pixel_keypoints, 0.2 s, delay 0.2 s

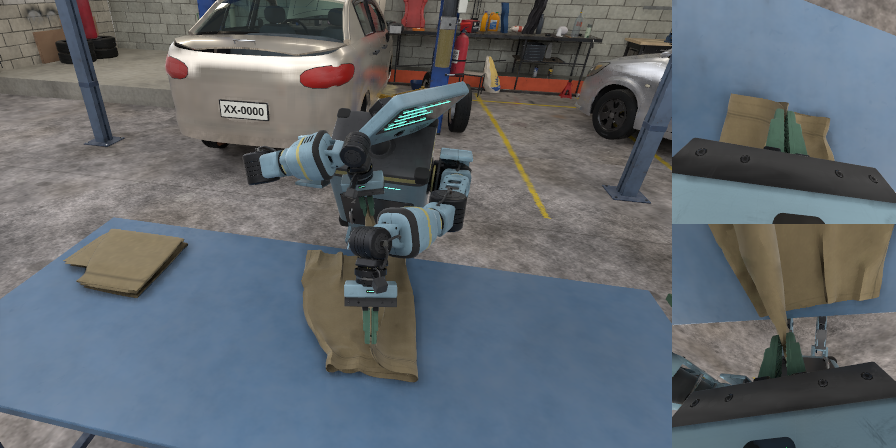R 94 -38 1171, 21 73 65, -97 8 22, 8. L 76 247 888, 1 100 6, -100 0 9, 3. Base. Camera 1588, 2 -86 -51

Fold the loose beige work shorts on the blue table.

R524429500535478501529480499 L533586500530667499538667500 B509460515
